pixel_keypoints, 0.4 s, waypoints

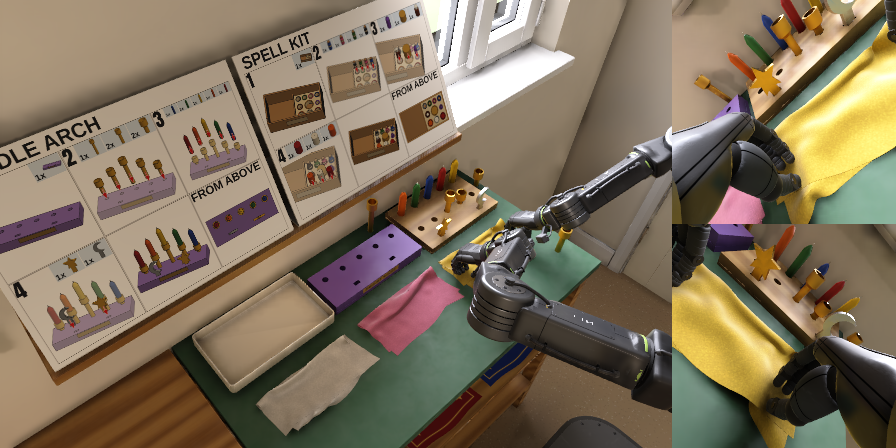R 468 46 1447, 0 70 72, -65 -54 53, 13, tips 13 27 105, 18 52 105, 3 52 105, -11 53 102, -24 54 92. L 334 117 1380, 0 70 72, 65 55 -53, 12, tips 12 -27 105, 17 -52 105, 3 -52 105, -11 -52 102, -23 -55 92. Base. Camera 1091, 0 -70 -72

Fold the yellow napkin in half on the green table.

R690480498685535496673523499t500500500i500500500m500500500r500500500l500500500 L645526497642581495629566498t500500500i500500501m500500500r500500500l500500500 B500500500
